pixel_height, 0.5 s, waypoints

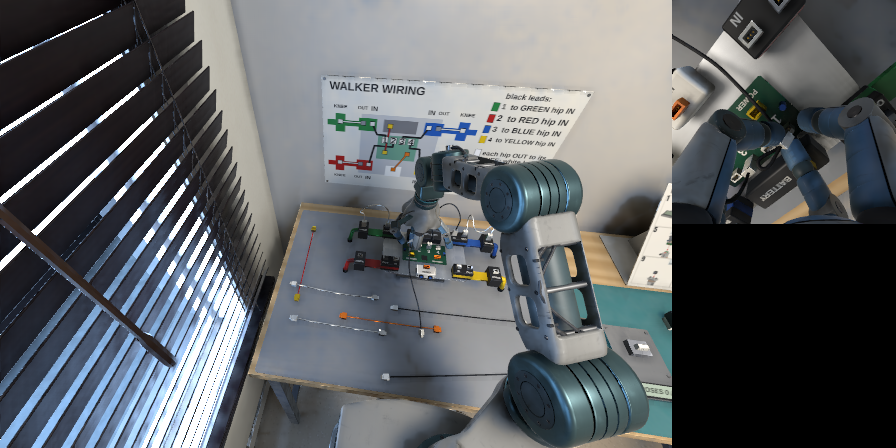R 224 716 575, 0 100 2, 16 -2 99, 2, tips 0 -12 154, 30 0 157, 0 9 156, -102 0 153. Base. Camera 806, 0 75 67, 100 0 0

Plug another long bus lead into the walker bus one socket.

R411237099499498500498t500518490i500500500m500468476r500500500 B500500501
